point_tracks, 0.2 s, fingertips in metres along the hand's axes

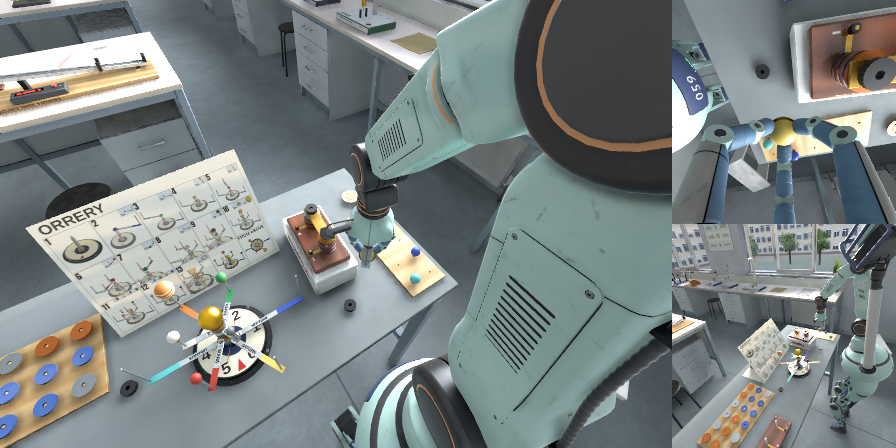R 70 63 631, 2 62 79, 17 -78 60, 24, tips 0 -21 145, 17 10 145, -17 10 145. Base. Camera 1541, 0 -63 -78
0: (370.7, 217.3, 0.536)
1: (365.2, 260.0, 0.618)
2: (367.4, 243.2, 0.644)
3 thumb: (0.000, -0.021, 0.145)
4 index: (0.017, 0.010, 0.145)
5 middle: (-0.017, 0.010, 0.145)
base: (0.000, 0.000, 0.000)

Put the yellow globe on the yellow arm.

0: (358.6, 226.9, 0.509)
1: (354.3, 267.5, 0.594)
2: (356.6, 255.8, 0.612)
3 thumb: (0.000, -0.019, 0.144)
4 index: (0.014, 0.008, 0.144)
5 middle: (-0.013, 0.007, 0.143)
